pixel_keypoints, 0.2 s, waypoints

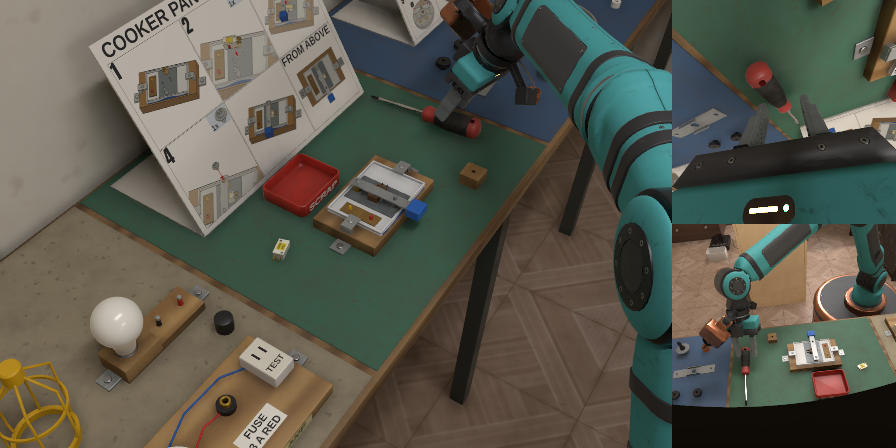R 188 -190 1205, -34 47 81, -69 46 -56, 44. Camera 788, 0 -70 -72

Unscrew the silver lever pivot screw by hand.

R636242476621322472588325482
